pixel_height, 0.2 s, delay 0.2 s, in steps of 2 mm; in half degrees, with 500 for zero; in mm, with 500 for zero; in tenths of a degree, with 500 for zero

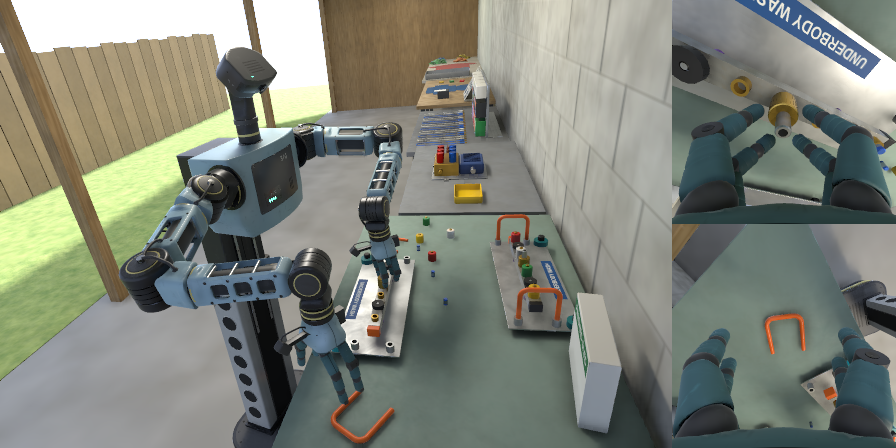R -86 587 598, 1 100 0, -63 0 77, 112, tips 18 -65 131, 19 65 131, -19 65 131, -19 -65 131. L 69 672 1032, 10 100 2, -20 0 98, 39, tips 18 27 131, 19 -28 131, -19 -17 128, -19 18 129. Base. Camera 1607, -5 43 90, 99 12 0

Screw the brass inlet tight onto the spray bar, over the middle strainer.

R328371510t500501500i500499500m500500500r500500500 L384274468500397500499t500501501i500500500m500491502r500509502 B500500500
